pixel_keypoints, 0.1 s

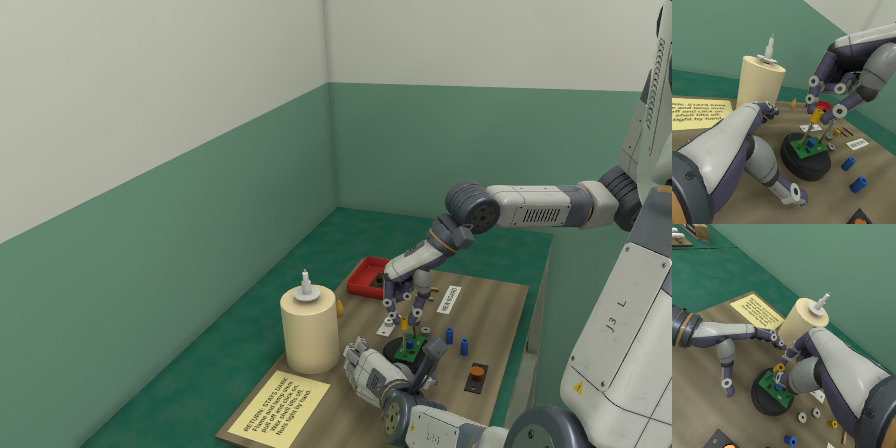R 119 162 986, 1 97 24, -99 -3 15, 1, tips 16 37 124, 16 60 125, 7 45 63, -10 43 56, -22 41 51. L 104 239 995, 40 9 91, 84 35 -41, 96, tips 15 24 116, 21 -118 116, 5 -119 118, -12 -119 114, -28 -115 94. Base. Camera 696, -6 -90 -43

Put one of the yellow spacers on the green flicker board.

R569547504t501511497i501489497m500500500r500499500l501499501 L535718500t500500500i500500500m500500500r500500499l500500500 B500500500
